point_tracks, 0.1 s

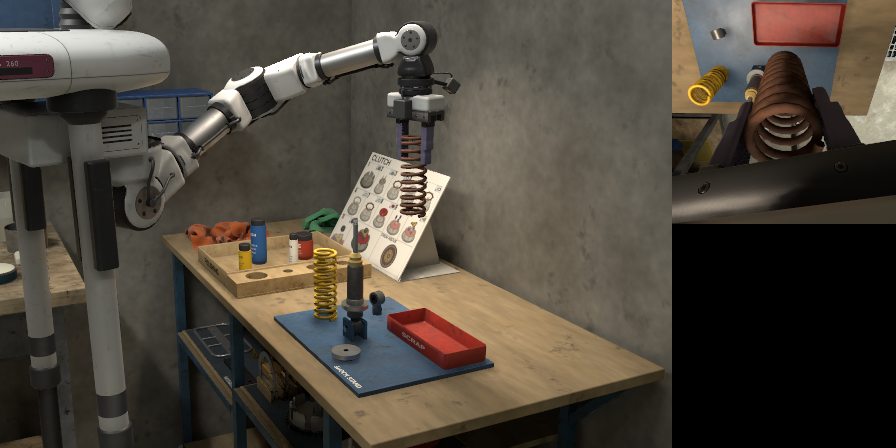R 154 -133 1555, 1 97 26, 64 20 -74, 52. Camera 675, 0 -97 -26
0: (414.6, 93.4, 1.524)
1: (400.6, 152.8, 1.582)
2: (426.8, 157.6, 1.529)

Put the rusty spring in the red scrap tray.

0: (427.6, 119.0, 1.532)
1: (415.2, 177.5, 1.587)
2: (438.0, 182.4, 1.541)
